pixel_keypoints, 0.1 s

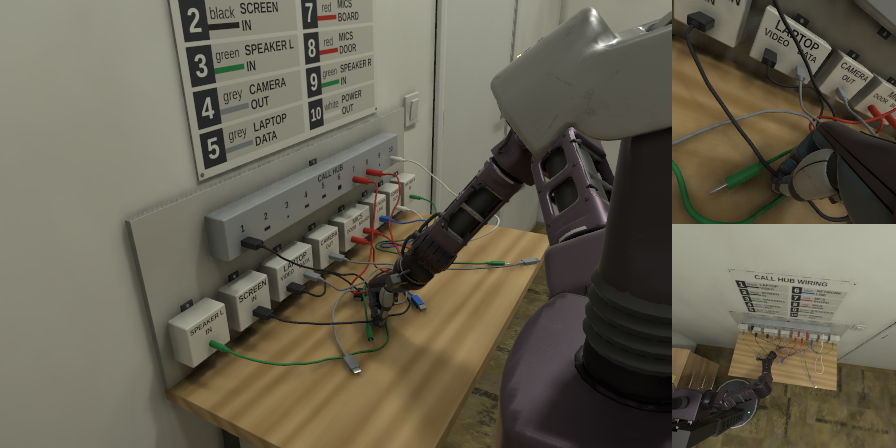R 80 183 953, -9 95 30, -58 -29 76, 0, tips 11 36 105, 15 42 105, 5 37 59, -8 34 52, -18 33 47. Base. Camera 1422, -5 -92 -40

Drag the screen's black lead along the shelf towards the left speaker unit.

R549554498t504522490i504479488m500500498r500500498l500500499 B500500500
